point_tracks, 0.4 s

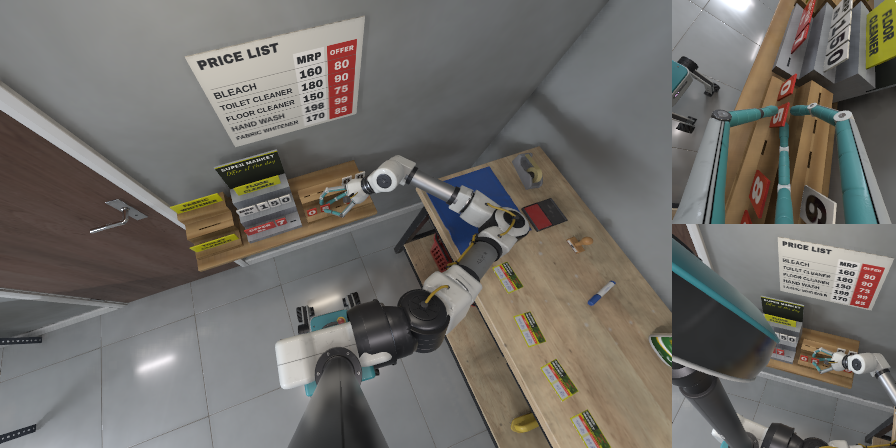R -38 -70 987, -68 26 69, -17 -97 19, 21, tips 0 -17 200, 15 9 199, -14 9 199. Base. Camera 955, 0 -37 -93
0: (347.4, 194.0, 0.904)
1: (325.9, 209.7, 0.983)
2: (324.1, 199.4, 0.991)
3: (0.000, -0.017, 0.200)
4: (0.015, 0.009, 0.199)
5: (-0.014, 0.009, 0.199)
base: (0.000, 0.000, 0.000)

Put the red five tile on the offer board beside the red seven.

0: (347.4, 194.1, 0.905)
1: (325.7, 208.8, 0.985)
2: (324.3, 200.5, 0.991)
3: (0.000, -0.012, 0.200)
4: (0.012, 0.007, 0.199)
5: (-0.010, 0.007, 0.199)
